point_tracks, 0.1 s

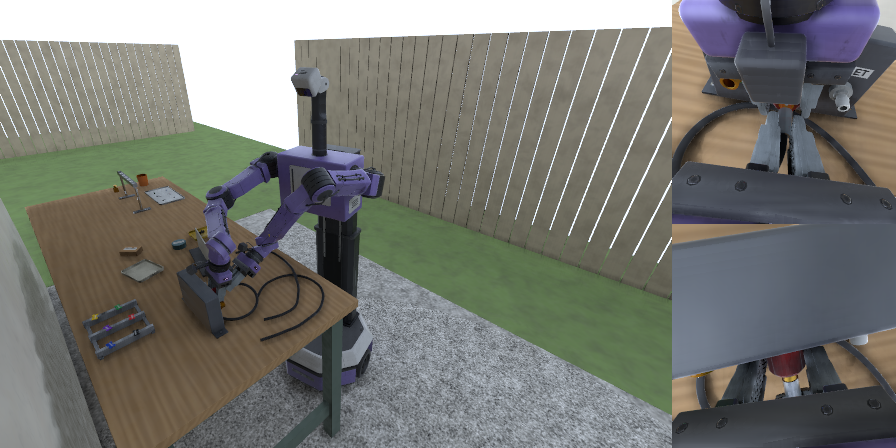R -421 250 1131, -25 86 45, -70 -48 53, 41. L -388 221 1155, -61 72 -32, -71 -32 62, 15. Base. Camera 804, 1 -89 -46
0: (217.9, 266.9, 1.077)
1: (219.4, 299.4, 1.115)
2: (210.7, 289.0, 1.147)
10: (250.0, 259.2, 1.194)
11: (224.3, 282.5, 1.166)
12: (229.1, 286.8, 1.144)
base: (0.000, 0.000, 0.000)

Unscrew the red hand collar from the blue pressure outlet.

0: (216.6, 262.3, 1.071)
1: (218.2, 295.2, 1.108)
2: (209.4, 284.9, 1.141)
10: (250.0, 259.6, 1.193)
11: (225.3, 283.8, 1.162)
12: (228.1, 286.3, 1.149)
